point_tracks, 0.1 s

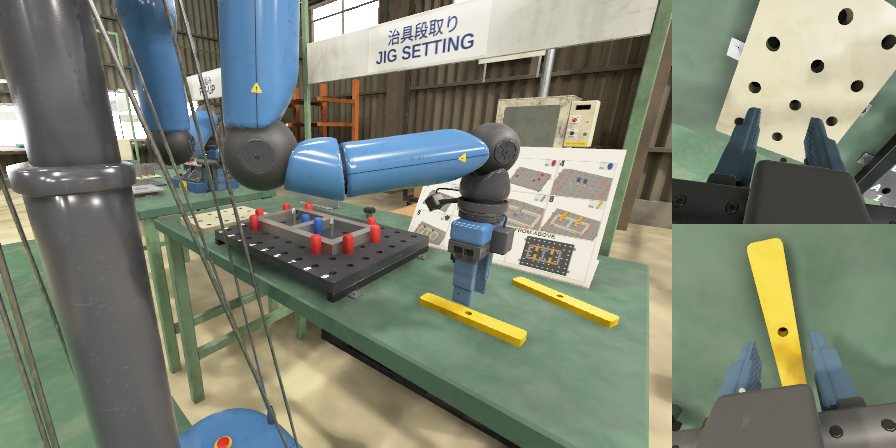R 220 108 515, 0 96 29, -72 20 -67, 46. L -406 -126 1062, 0 96 28, 88 14 -46, 42. Base. Camera 306, 0 -96 -29
0: (479.2, 218.5, 0.480)
1: (477.7, 282.4, 0.537)
2: (460.2, 296.1, 0.493)
10: (210.4, 149.1, 1.028)
11: (220.9, 186.3, 1.047)
12: (208.1, 184.9, 1.076)
base: (0.000, 0.000, 0.000)

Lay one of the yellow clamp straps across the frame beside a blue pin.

0: (478.1, 226.6, 0.484)
1: (477.2, 289.2, 0.541)
2: (460.0, 303.7, 0.497)
10: (210.4, 149.1, 1.028)
11: (220.9, 186.4, 1.048)
12: (208.0, 184.9, 1.076)
